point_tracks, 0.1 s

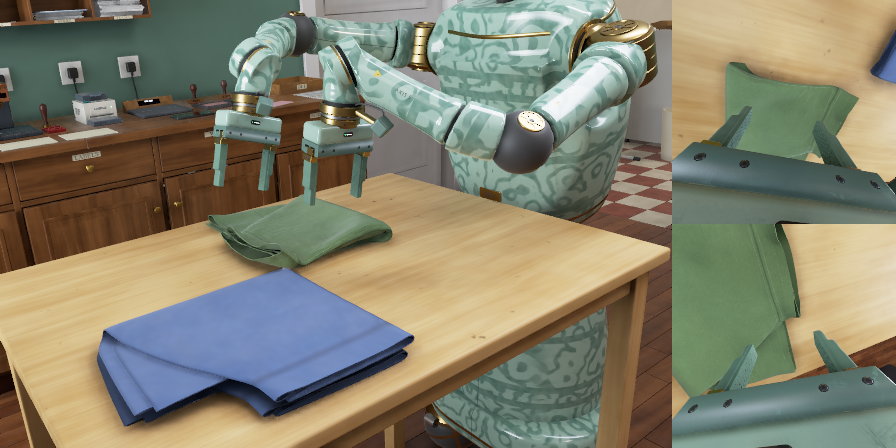R -169 -76 1140, -13 99 9, -79 -5 -61, 80. L -4 -52 1061, -9 92 38, -81 16 -57, 85. Base. Camera 406, -5 -94 -34
0: (248.7, 113.7, 1.129)
1: (264.9, 183.1, 1.170)
2: (215.8, 178.3, 1.109)
10: (339.0, 121.6, 1.016)
11: (306.3, 196.3, 1.031)
12: (357.3, 188.2, 1.091)
base: (0.000, 0.000, 0.000)

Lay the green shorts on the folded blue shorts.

0: (262.9, 107.2, 1.152)
1: (280.0, 174.3, 1.197)
2: (234.0, 171.9, 1.138)
10: (348.8, 120.6, 1.031)
11: (318.1, 194.2, 1.046)
12: (365.5, 186.9, 1.103)
